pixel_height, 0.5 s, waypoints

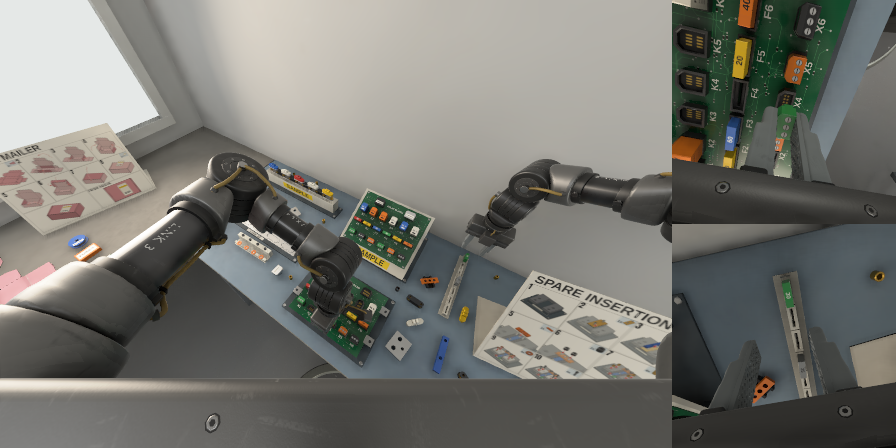R 447 621 387, 0 100 1, 85 0 -53, 45. L -11 660 179, 0 100 0, -56 0 -83, 14. Base. Head 0 52. Camera 738, 0 79 62, 100 0 0

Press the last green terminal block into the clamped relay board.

R473247117500499500500 L331319069500499500486 B500500500
